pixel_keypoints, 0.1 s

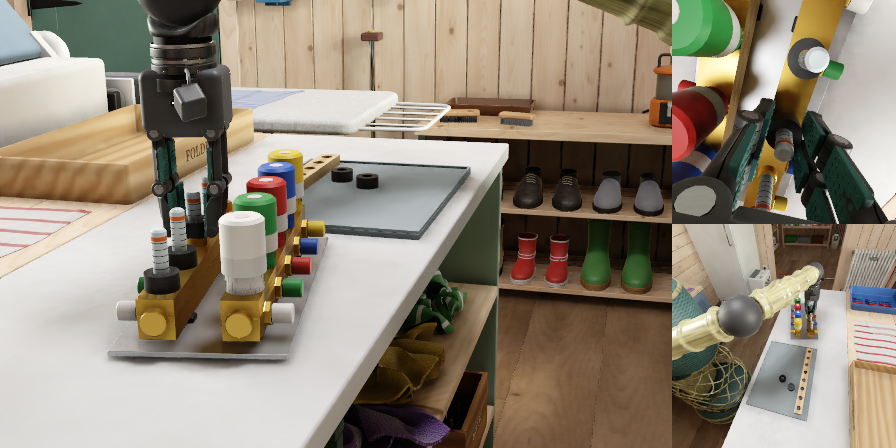R -144 -11 980, 2 96 28, -100 0 10, 29. Camera 350, -2 -96 -28

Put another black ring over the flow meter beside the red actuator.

R352326504370500505350500502
